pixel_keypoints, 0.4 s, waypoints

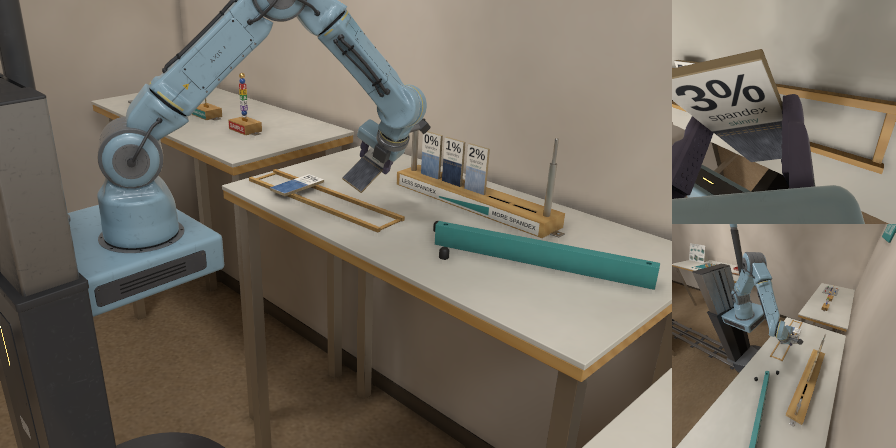R 109 -128 1520, -12 57 82, 76 58 -29, 54. Base. Camera 616, 0 -91 -41

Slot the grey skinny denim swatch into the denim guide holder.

R593373457579391470603415475 B500500500
